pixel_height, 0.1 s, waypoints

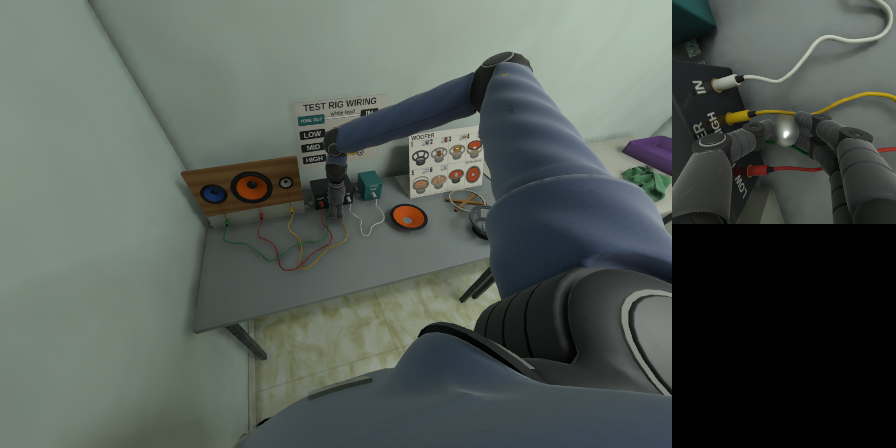R 2 721 734, 1 98 19, -5 19 -98, 23, tips 0 -23 176, 15 22 178, -15 23 178. Base. Head -25 48. Camera 770, 0 74 67, 100 0 0

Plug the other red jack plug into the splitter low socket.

R336210046499500501485t500510497i500491497m500492498 B500500500 E501500
